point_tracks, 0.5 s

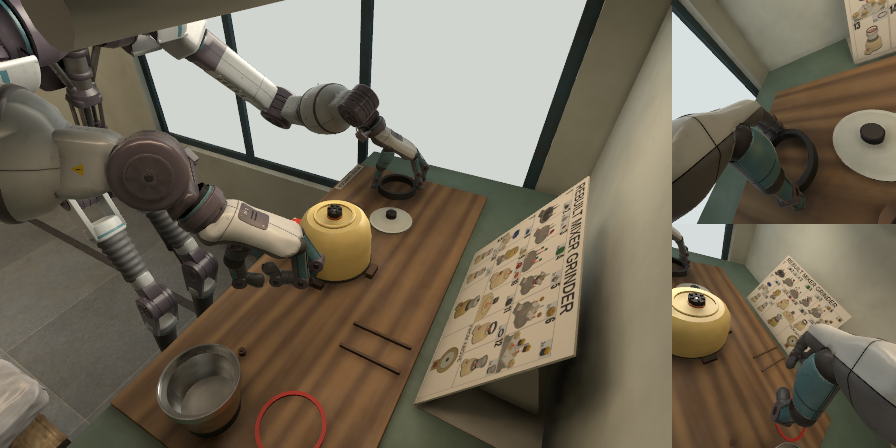R -90 96 578, 2 79 62, 100 -2 0, 22, tips 24 29 133, 25 88 135, 9 54 93. L 178 -119 1087, 2 78 62, -100 2 0, 107, tips 21 6 154, 33 -123 156, 9 -120 155. Base. Camera 629, -2 -78 -62
0: (266.8, 224.3, 0.504)
1: (263.3, 285.5, 0.578)
2: (290.4, 285.0, 0.578)
3: (0.024, 0.029, 0.133)
4: (0.025, 0.088, 0.135)
5: (0.009, 0.054, 0.093)
10: (400.1, 144.0, 1.012)
11: (374.4, 182.3, 1.087)
12: (418.2, 181.4, 1.087)
13: (0.021, 0.006, 0.154)
14: (0.033, -0.123, 0.156)
15: (0.009, -0.120, 0.155)
base: (0.000, 0.000, 0.000)

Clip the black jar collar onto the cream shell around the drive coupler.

0: (266.6, 224.3, 0.504)
1: (263.2, 285.5, 0.578)
2: (290.2, 285.0, 0.578)
10: (393.9, 115.8, 0.911)
11: (368.9, 158.2, 0.994)
12: (411.8, 160.9, 0.979)
13: (0.021, -0.011, 0.157)
14: (0.033, -0.119, 0.157)
15: (0.009, -0.111, 0.155)
